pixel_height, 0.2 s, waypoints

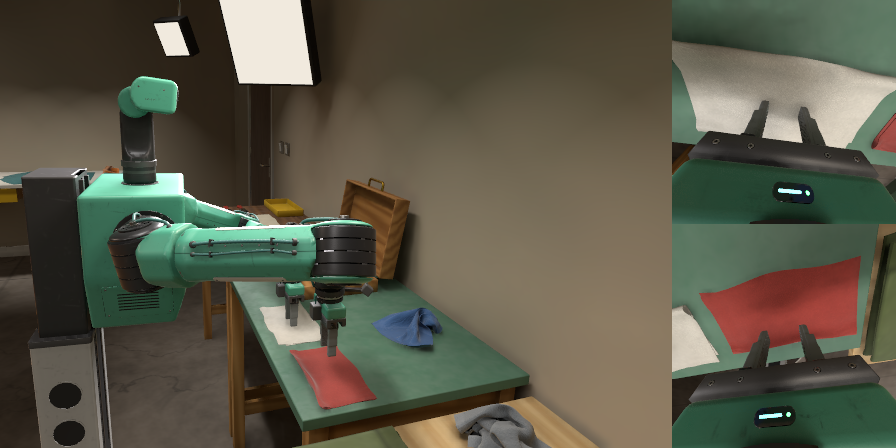R -1 572 1103, 0 100 0, 32 0 -95, 44. L -114 631 1385, 0 100 0, 34 0 -94, 44. Base. Camera 648, 1 24 97, 100 -3 0

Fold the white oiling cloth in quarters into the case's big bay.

R327345078500501500500 L290318016 B500500500
